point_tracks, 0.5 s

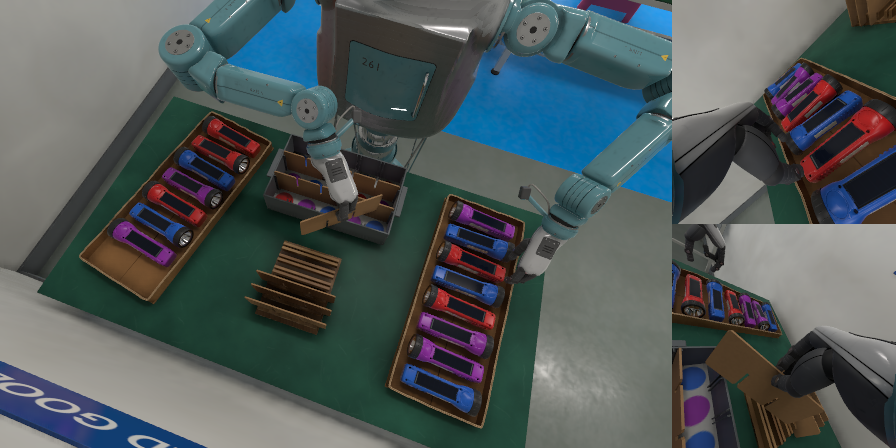R 14 -33 730, 0 50 87, 36 81 -47, 0, tips 15 39 124, 21 52 125, 4 53 125. L 413 103 797, -6 38 93, 36 -86 37, 27, tips 15 -18 124, 15 -76 125, 6 -44 74. Base. Camera 1642, 5 -38 -93
0: (342.5, 173.1, 0.626)
1: (339.8, 204.2, 0.734)
2: (343.3, 211.5, 0.725)
3: (0.015, 0.039, 0.124)
4: (0.021, 0.052, 0.125)
5: (0.004, 0.053, 0.125)
10: (541.8, 251.4, 0.686)
11: (511.9, 257.5, 0.806)
12: (508.5, 275.7, 0.788)
13: (0.015, -0.018, 0.124)
14: (0.015, -0.076, 0.125)
15: (0.006, -0.044, 0.074)
base: (0.000, 0.000, 0.000)

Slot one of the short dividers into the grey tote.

0: (358.4, 155.7, 0.643)
1: (354.2, 188.0, 0.753)
2: (360.5, 193.6, 0.745)
3: (0.016, 0.052, 0.118)
4: (0.020, 0.042, 0.121)
5: (0.004, 0.048, 0.123)
10: (541.8, 251.4, 0.686)
11: (511.9, 257.6, 0.806)
12: (508.5, 275.8, 0.788)
